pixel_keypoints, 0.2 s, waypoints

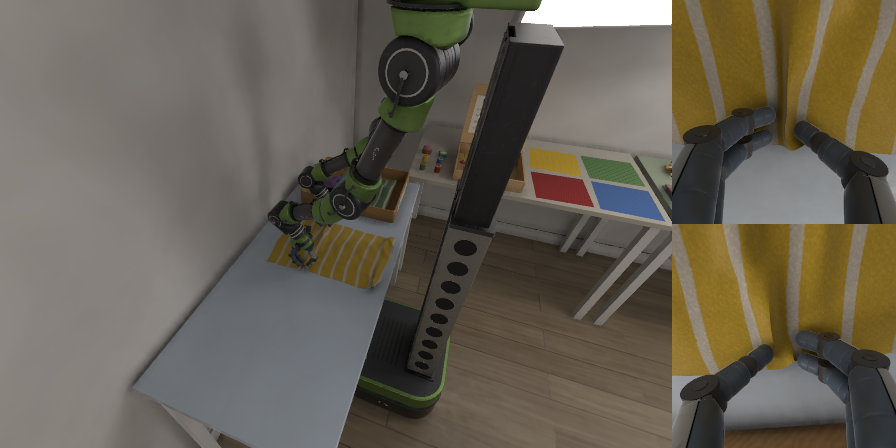R -44 -5 1436, 0 75 66, -93 -24 28, 20, tips 0 -18 146, 12 19 146, -12 19 146. L -125 150 1260, 0 75 66, 94 23 -27, 17, tips 0 18 145, 12 -16 146, -12 -17 146. Base. Camera 1760, 0 -75 -66

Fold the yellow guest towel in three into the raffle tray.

R489465501492498502486496500t500505500i500496501m500496501 L465524500471557502464555499t500496500i500505500m500504500 B500500500
